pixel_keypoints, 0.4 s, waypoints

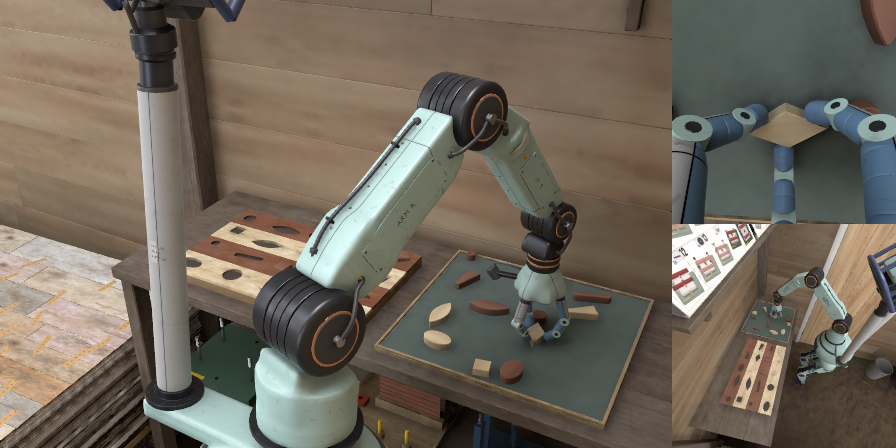R 389 209 1427, 3 88 47, 81 -30 50, 35, tips 0 -23 146, 24 13 146, -22 13 147. Base. Camera 904, -3 -88 -48

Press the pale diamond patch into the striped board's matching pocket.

R692557496681641498693629494t500502499i496499499m506497498 B499500500
